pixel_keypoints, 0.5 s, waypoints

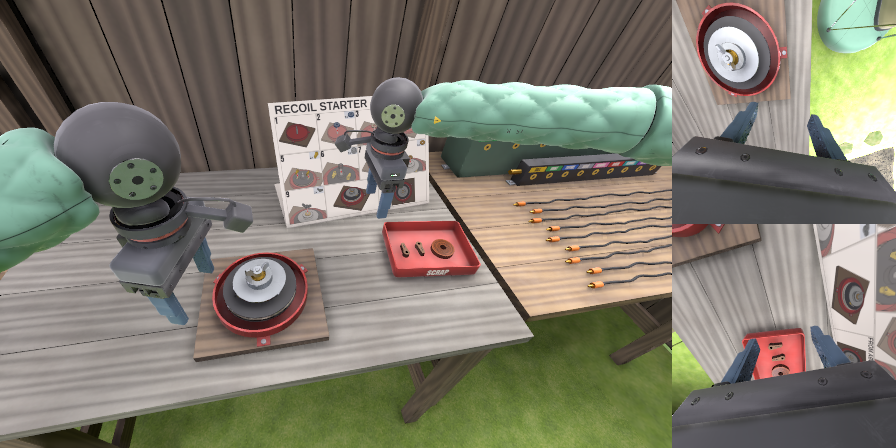R 89 -52 654, -7 71 70, -19 -70 69, 72. L -195 88 406, -6 71 71, -12 70 -71, 70. Base. Camera 560, 6 -71 -70

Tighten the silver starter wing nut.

R549391502 L321508485336647485367560488 B500500501
